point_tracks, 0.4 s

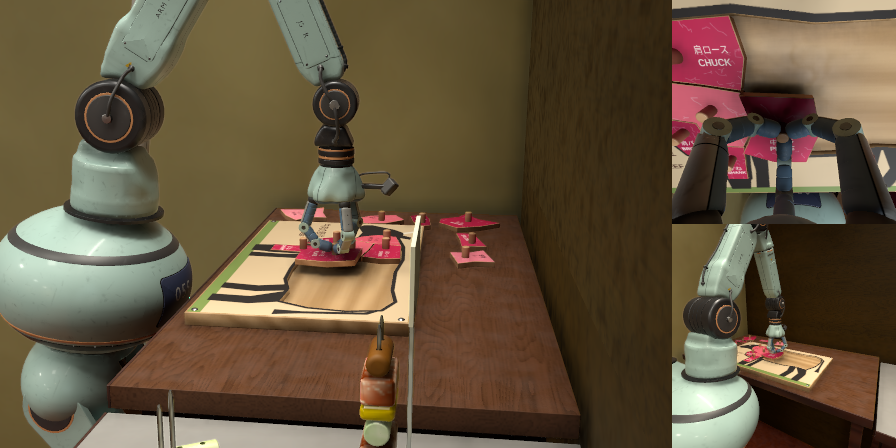R 0 47 1399, 0 97 24, -63 19 -75, 8, tips 0 -13 132, 9 5 132, -11 7 132. Base. Camera 424, 0 -97 -24
0: (335.2, 180.9, 1.370)
1: (340.3, 248.8, 1.409)
2: (329.7, 252.3, 1.388)
3: (0.000, -0.013, 0.132)
4: (0.009, 0.005, 0.132)
5: (-0.011, 0.007, 0.132)
base: (0.000, 0.000, 0.000)

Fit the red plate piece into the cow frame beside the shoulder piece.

0: (336.9, 187.0, 1.370)
1: (338.8, 255.2, 1.407)
2: (331.4, 257.6, 1.392)
3: (0.000, 0.001, 0.122)
4: (-0.008, -0.005, 0.116)
5: (0.007, -0.005, 0.115)
